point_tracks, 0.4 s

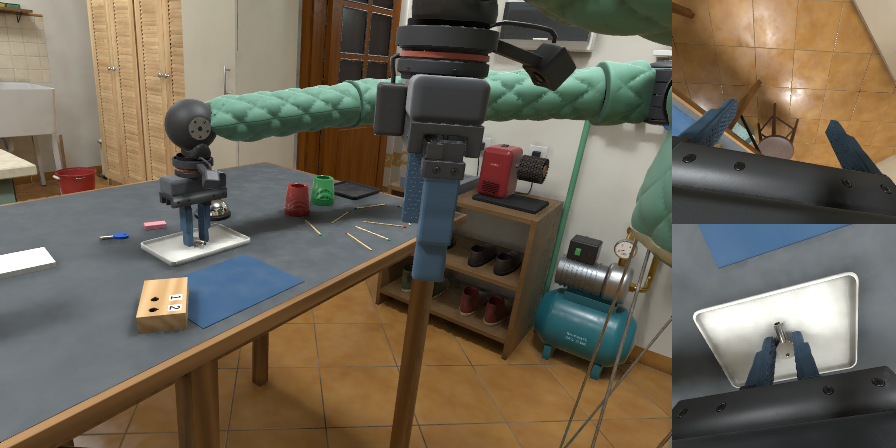R -263 25 860, -7 94 34, -66 21 -72, 22. L 68 7 370, -6 94 34, -7 33 -94, 110. Camera 349, 7 -94 -34
0: (192.6, 173.9, 0.820)
1: (204.7, 233.7, 0.875)
2: (185.2, 238.9, 0.845)
10: (440.1, 75.5, 0.329)
11: (428.9, 265.1, 0.309)
12: (412.3, 207.1, 0.431)

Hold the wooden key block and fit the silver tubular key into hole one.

0: (193.4, 156.4, 0.800)
1: (201.4, 219.2, 0.853)
2: (184.5, 223.2, 0.824)
10: (441.0, 75.5, 0.330)
11: (426.4, 252.7, 0.329)
12: (415.1, 213.8, 0.412)
